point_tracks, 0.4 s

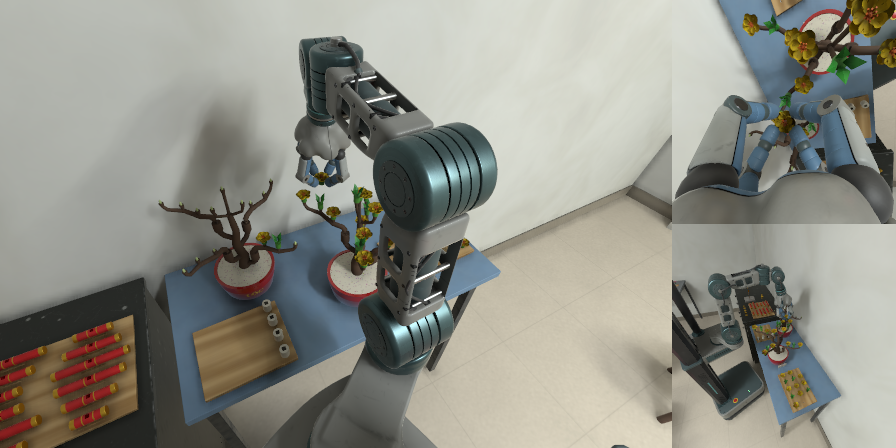R -32 -110 726, -5 54 84, -66 61 -44, 26, tips 0 -22 157, 23 0 156, 0 23 156, -22 0 157. Base. Head -45 44. Camera 789, 0 -72 -69
0: (321.6, 132.0, 0.625)
1: (327.4, 168.3, 0.736)
2: (313.4, 179.6, 0.715)
3: (0.000, -0.022, 0.157)
4: (0.023, 0.000, 0.156)
5: (0.000, 0.023, 0.156)
6: (-0.022, 0.000, 0.157)
base: (0.000, 0.000, 0.000)
head: (-0.787, 0.767)

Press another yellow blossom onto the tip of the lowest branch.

0: (292.4, 173.8, 0.650)
1: (303.2, 208.8, 0.751)
2: (292.7, 216.2, 0.737)
3: (0.000, -0.017, 0.155)
4: (0.013, 0.000, 0.152)
5: (0.000, 0.013, 0.152)
6: (-0.012, 0.000, 0.152)
